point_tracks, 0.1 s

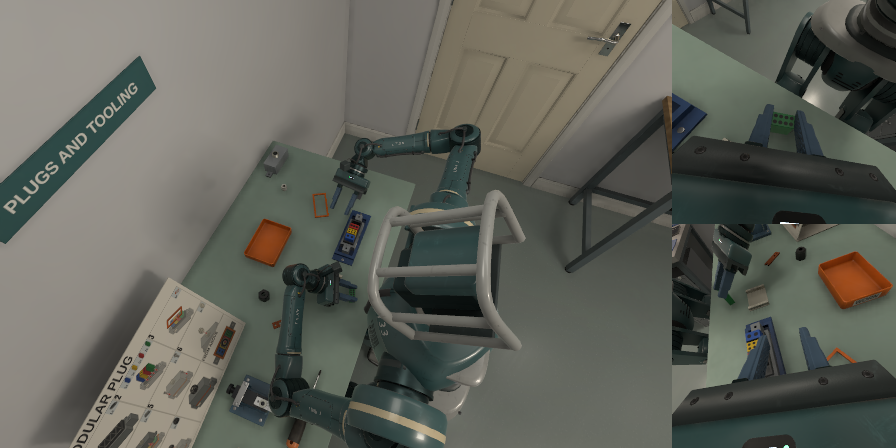R 14 -51 1169, -39 91 13, -88 -41 23, 42. L 51 212 1086, 77 34 55, -2 86 -51, 29. Base. Camera 1096, 2 -51 -86
0: (353.7, 173.6, 1.153)
1: (347.5, 211.2, 1.162)
2: (330.9, 203.6, 1.176)
10: (320.7, 282.4, 1.021)
11: (351.7, 299.8, 1.074)
12: (351.5, 284.5, 1.099)
base: (0.000, 0.000, 0.000)

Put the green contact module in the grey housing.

10: (320.6, 280.1, 1.006)
11: (352.0, 293.3, 1.066)
12: (351.9, 287.0, 1.077)
